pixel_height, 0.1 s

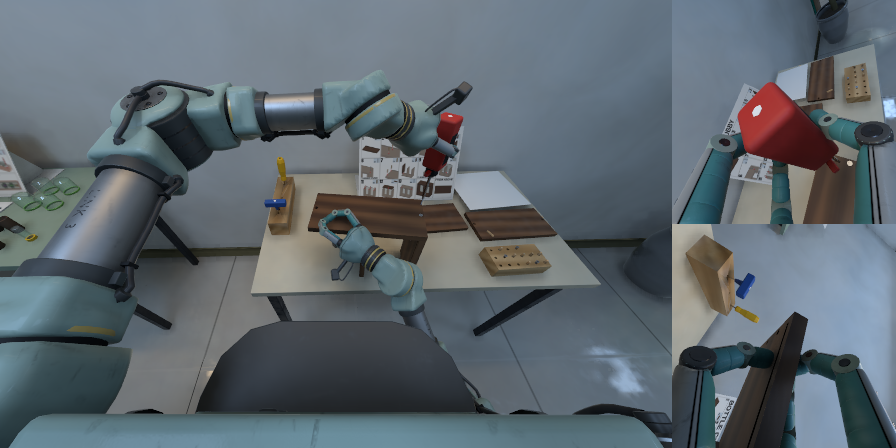R -30 443 396, -71 -1 70, 0 -100 -1, 9, tips 0 -19 131, 3 7 133, -8 8 132. L 217 244 450, 73 47 49, 52 8 -85, 31, tips 0 38 146, 3 -15 141, -13 -13 143. Base. Head 0 49. Camera 688, 0 76 66, 100 0 0

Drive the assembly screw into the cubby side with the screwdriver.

R323220245500499499494t500512492i486489484m513491487 L437136451499501500485t501453474i502531491m511530484 B500500500
